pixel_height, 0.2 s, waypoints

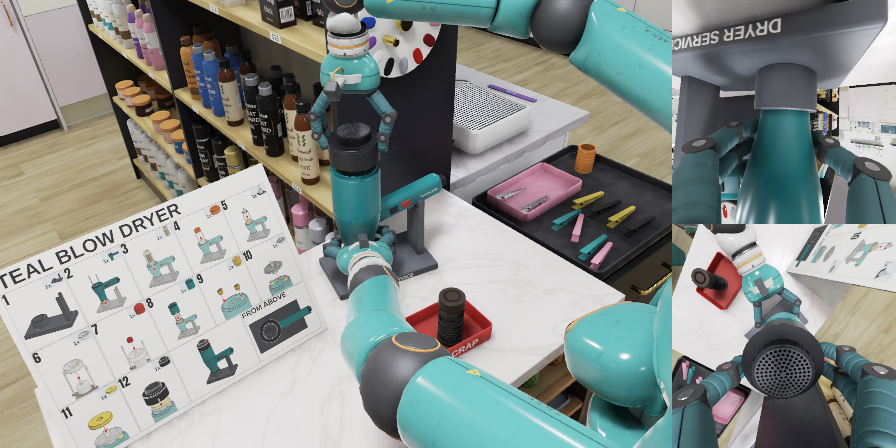R -7 449 814, -2 100 0, -95 -2 30, 75, tips 0 -48 146, 12 45 147, -12 44 147. L -10 651 814, -9 34 94, -100 -1 -9, 51, tips 0 34 145, 12 -32 147, -12 -35 147. Base. Camera 735, -5 60 80, 100 8 0

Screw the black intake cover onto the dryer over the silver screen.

R353145276500500500486t500530495i500476497m500475496 L357238085500500500485t500471491i500521495m500524494 B500500500
